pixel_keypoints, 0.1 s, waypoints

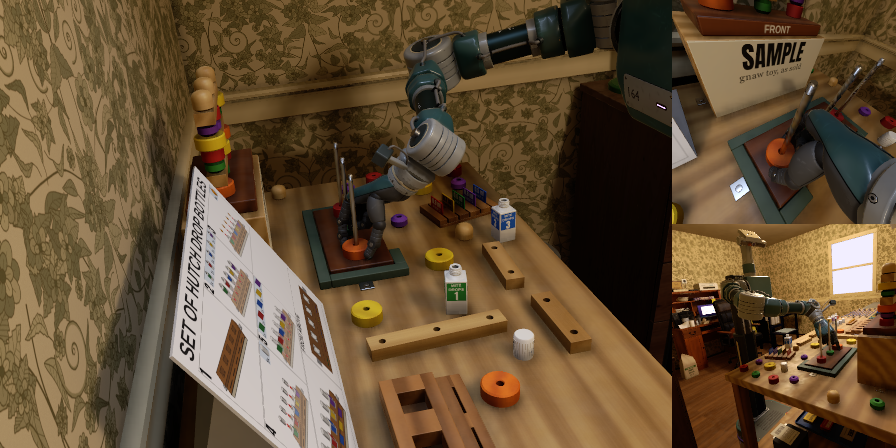R 34 38 1095, -21 96 18, -69 -28 67, 28, tips 15 16 124, 15 74 125, 7 45 63, -10 43 55, -22 42 51. Base. Camera 572, -10 -89 -45

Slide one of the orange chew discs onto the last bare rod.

R535429500531537498509524502t500499500i500501500m500500500r500500500l500500500 B499499500
